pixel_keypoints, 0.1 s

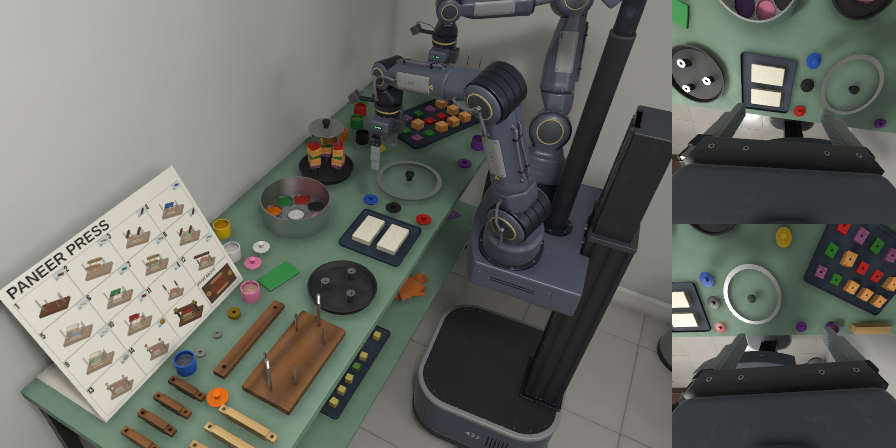R 297 -409 1639, -1 75 66, 44 -59 68, 110. L 125 -184 1453, -1 75 66, 44 -59 68, 110. Base. Camera 1067, 1 -75 -66

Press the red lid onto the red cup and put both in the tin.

R606231500595299508605280492 L550332500553379491540406509
